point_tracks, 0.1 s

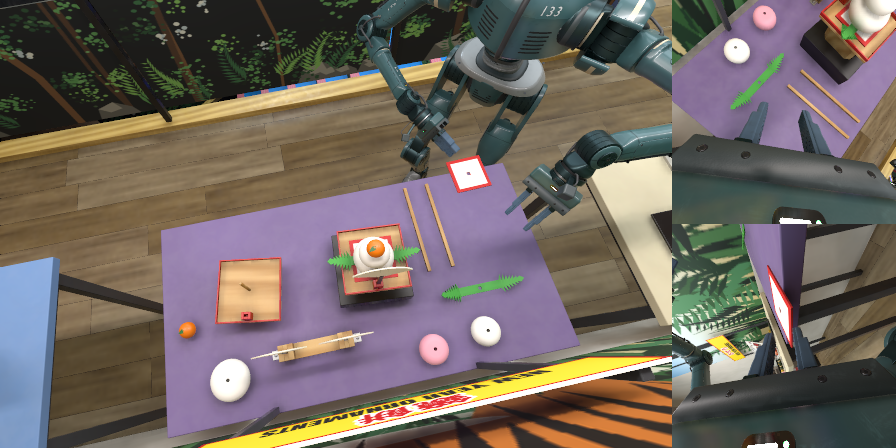R 373 -235 1143, 68 74 -1, -16 16 97, 26. L 437 -15 849, -42 64 64, -65 -70 28, 44. Base. Camera 1020, -3 -35 -94
0: (426.0, 122.2, 1.144)
1: (455.0, 147.1, 1.121)
2: (448.1, 152.2, 1.166)
10: (560.2, 180.3, 0.772)
11: (508.1, 207.3, 0.858)
12: (529.5, 226.1, 0.840)
base: (0.000, 0.000, 0.000)

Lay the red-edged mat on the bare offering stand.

0: (424.0, 126.6, 1.166)
1: (453.5, 149.1, 1.130)
2: (447.8, 155.2, 1.174)
10: (560.2, 180.3, 0.772)
11: (508.1, 207.3, 0.858)
12: (529.6, 226.1, 0.840)
